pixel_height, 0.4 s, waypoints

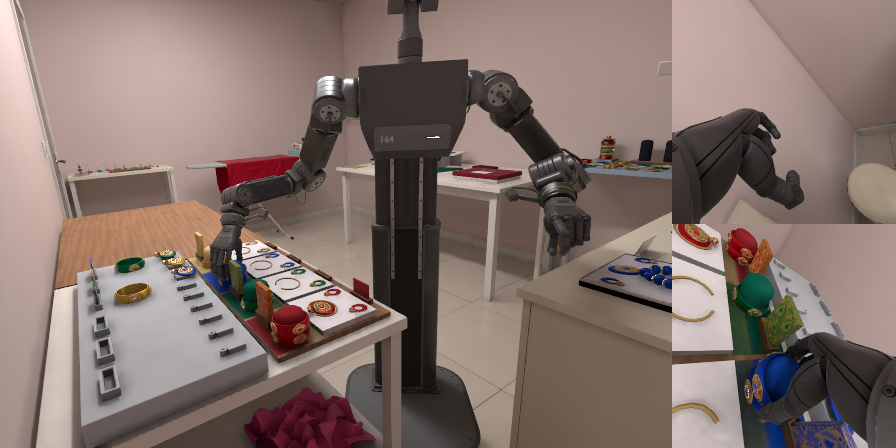R -291 369 929, 0 100 1, -19 1 -98, 69, tips 12 -1 104, 17 80 105, 4 81 105, -10 77 102, -24 77 91. L 387 254 632, -10 93 -36, 26 37 89, 32, tips 13 -9 91, 13 -70 92, 6 -37 62, -8 -34 55, -18 -33 49. Base. Camera 378, -1 27 96, 100 5 0

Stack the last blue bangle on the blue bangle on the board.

R233269007500501500502t500499500i500501500m500501500r500502500l500501500 L557257124501500500499t500500501i500500500m500500500r500499500l500500500 B500500501
